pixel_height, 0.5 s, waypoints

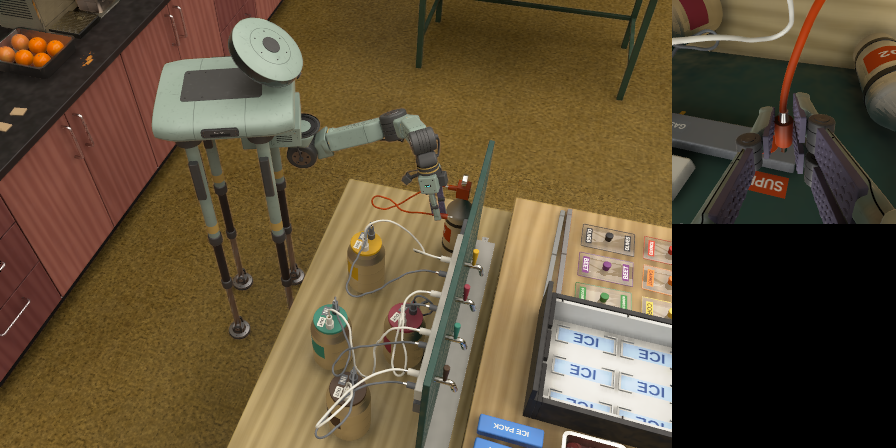R 250 1473 1350, 22 94 -27, 28 21 94, 15. Base. Camera 1822, -3 75 67, 100 4 0

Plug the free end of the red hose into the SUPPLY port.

R437225322506503500485 B500500500
